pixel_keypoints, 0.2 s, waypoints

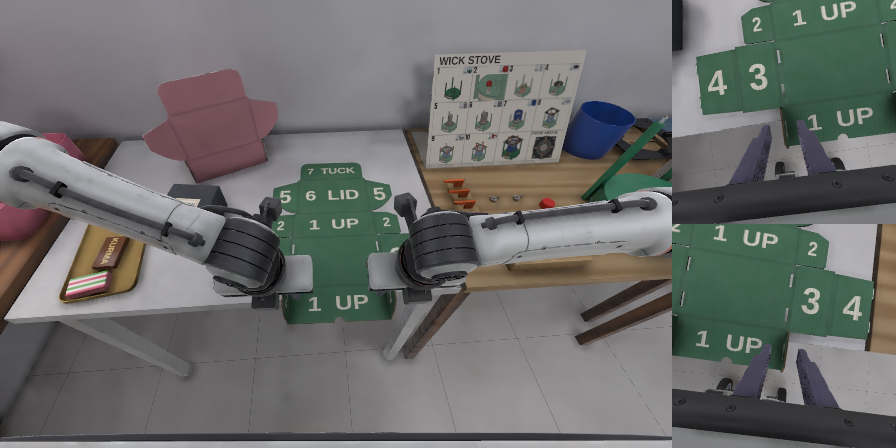R 110 122 537, -1 38 92, 100 -4 3, 40. L -102 130 531, -2 39 92, 100 -4 4, 40. Base. Head 0 52. Camera 570, 0 -62 -78

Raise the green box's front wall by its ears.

R571617528540607536570604536 L435625526462610535432613535 B500500500
